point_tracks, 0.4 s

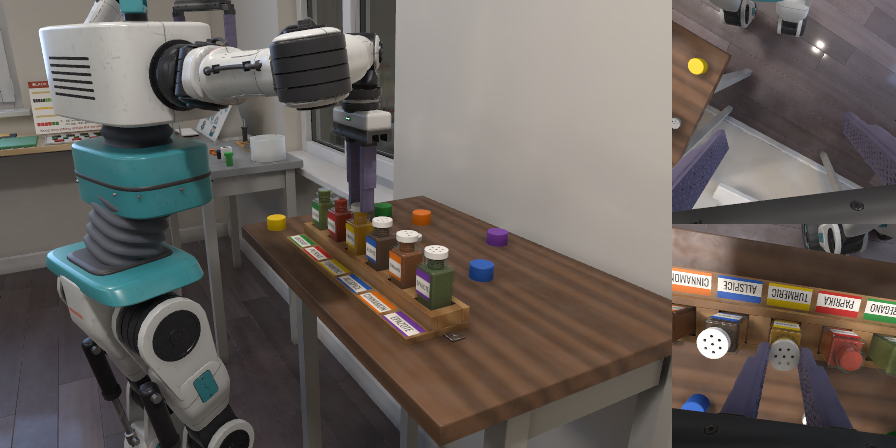R 46 -40 980, 2 95 32, -44 -28 85, 33. L -307 -385 1299, 2 95 33, -90 -12 41, 128. Base. Camera 412, -2 -95 -33
0: (360.0, 134.8, 0.942)
1: (367.3, 204.8, 0.958)
2: (353.5, 197.6, 1.003)
10: (202.0, 8.6, 1.260)
11: (182.8, 62.4, 1.330)
12: (232.5, 62.3, 1.269)
base: (0.000, 0.000, 0.000)

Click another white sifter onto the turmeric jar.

0: (360.0, 137.1, 0.943)
1: (366.0, 206.1, 0.963)
2: (354.8, 200.2, 1.000)
10: (202.0, 8.6, 1.260)
11: (182.8, 62.4, 1.330)
12: (232.5, 62.4, 1.269)
